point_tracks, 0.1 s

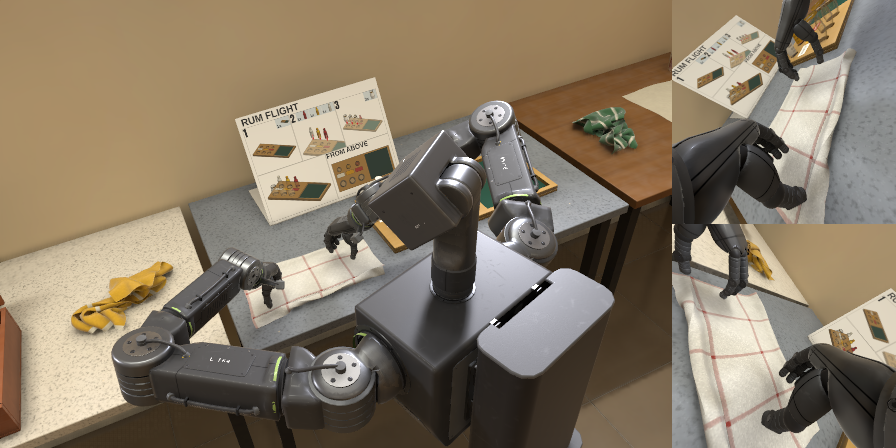R 15 67 1393, 9 76 64, -84 -29 46, 46, tips 13 10 105, 18 68 105, 3 68 105, -11 69 102, -23 71 92. L -144 161 1313, 10 76 64, -20 64 -74, 46, tips 13 -10 105, 17 -68 106, 3 -69 105, -11 -69 103, -23 -71 92. Base. Camera 991, -9 -77 -64
0: (337.2, 212.3, 1.316)
1: (352.9, 254.8, 1.378)
2: (330.1, 246.4, 1.408)
3: (0.013, 0.010, 0.105)
4: (0.018, 0.068, 0.105)
5: (0.003, 0.068, 0.105)
6: (-0.011, 0.069, 0.102)
7: (-0.023, 0.071, 0.092)
10: (263.0, 255.0, 1.237)
11: (268.1, 303.9, 1.289)
12: (276.2, 282.7, 1.338)
13: (0.013, -0.010, 0.105)
14: (0.017, -0.068, 0.106)
15: (0.003, -0.069, 0.105)
16: (-0.011, -0.069, 0.103)
17: (-0.023, -0.071, 0.092)
base: (0.000, 0.000, 0.000)

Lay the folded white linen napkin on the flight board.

0: (328.1, 209.5, 1.322)
1: (344.9, 250.5, 1.388)
2: (319.9, 245.5, 1.409)
3: (0.013, 0.011, 0.104)
5: (0.003, 0.069, 0.105)
6: (-0.011, 0.068, 0.102)
10: (265.1, 253.6, 1.239)
11: (267.5, 302.0, 1.293)
12: (281.0, 281.7, 1.338)
15: (0.003, -0.068, 0.105)
17: (-0.024, -0.070, 0.092)
